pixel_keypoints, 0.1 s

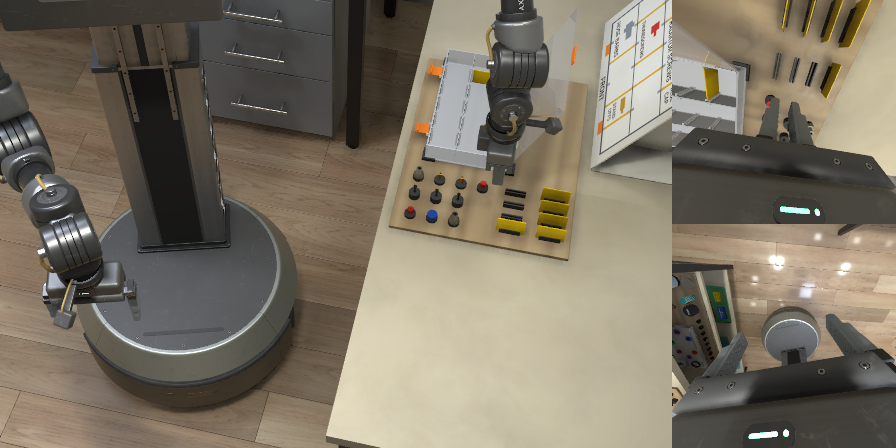R -382 146 1600, -1 57 82, -100 6 -5, 110. L 304 -93 1853, 5 58 81, -22 80 -56, 15. Base. Camera 1554, 1 -57 -82

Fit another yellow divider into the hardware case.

R248575500 L676397485669470486672448486 B500500500
